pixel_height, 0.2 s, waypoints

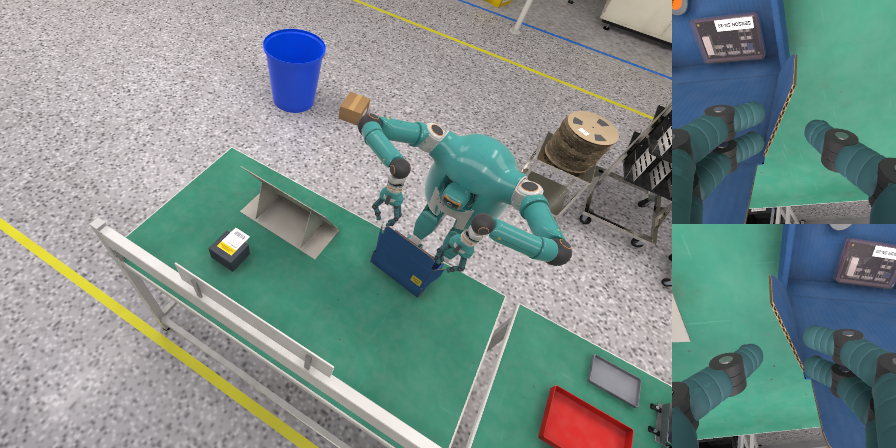R 312 1204 901, -6 97 -24, 86 -7 -51, 27, tips 0 -23 145, 12 21 147, -12 21 147. L 528 1213 719, -23 97 -10, 63 6 -78, 26, tips 0 23 145, 12 -21 146, -12 -21 147. Base. Camera 1464, 8 81 58, 99 -10 0

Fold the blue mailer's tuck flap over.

R382214280504525481499t500500500i500500500m500500500 L448266257520473498499t500500500i500500500m500500500
